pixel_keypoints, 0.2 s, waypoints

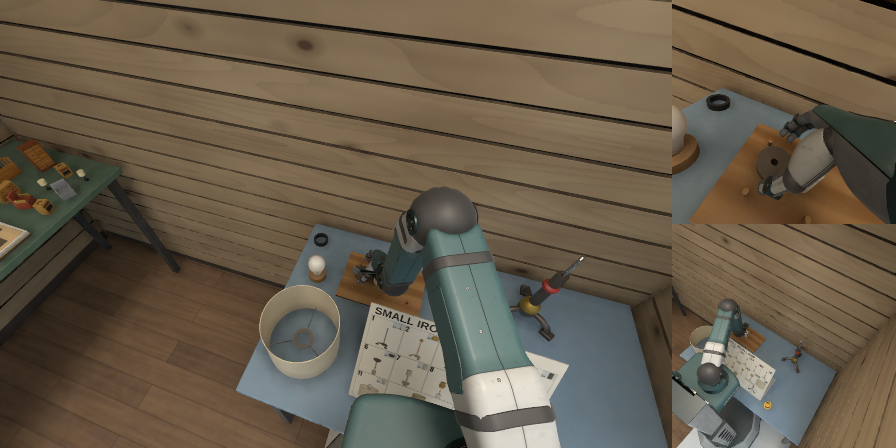R 95 148 1030, -39 45 80, 37 -72 59, 71, tips 15 3 124, 24 89 125, 6 90 125. Base. Camera 1692, 0 -63 -78

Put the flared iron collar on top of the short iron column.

R546550512522588508532552513t500500500i500500500m500500500 B500500500
